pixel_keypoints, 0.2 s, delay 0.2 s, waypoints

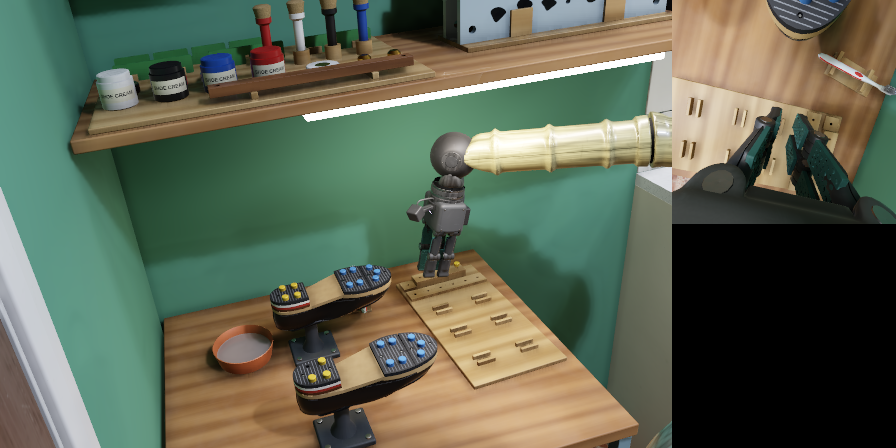R 196 82 1243, -10 91 41, -25 -42 87, 18. Base. Camera 792, -10 -88 -46

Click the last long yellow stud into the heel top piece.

R614466574608550572601537571 B500500500
